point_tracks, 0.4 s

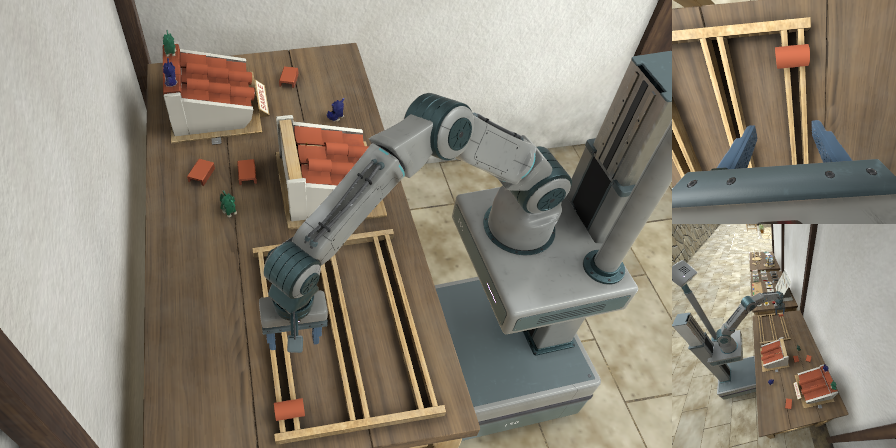R -77 210 1164, -4 62 78, -98 11 -14, 68. Base. Camera 1169, 1 -62 -79
0: (292.2, 303.9, 1.071)
1: (317.0, 335.2, 1.170)
2: (268.8, 341.6, 1.158)
base: (0.000, 0.000, 0.000)

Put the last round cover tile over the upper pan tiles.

0: (283.7, 357.7, 1.051)
1: (311.4, 384.3, 1.150)
2: (262.4, 392.2, 1.140)
